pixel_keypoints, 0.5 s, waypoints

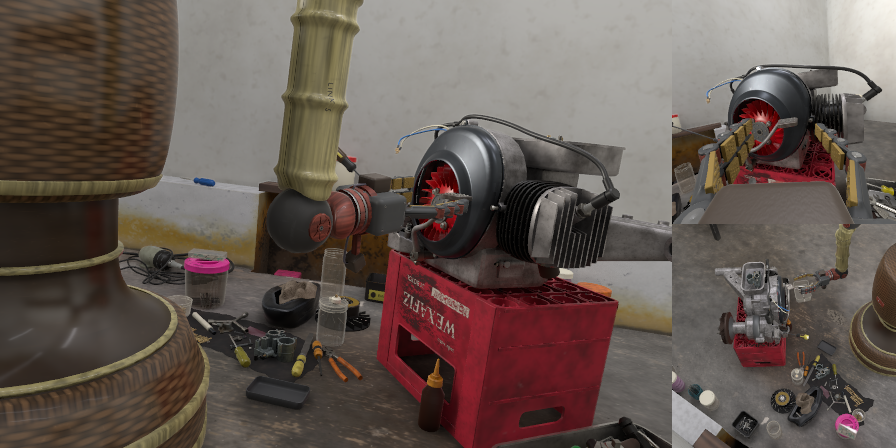R 156 -43 801, 73 -14 67, 68 28 -68, 98. Camera 538, 10 -98 -18

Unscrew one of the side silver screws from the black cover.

R564474454593467442621461498
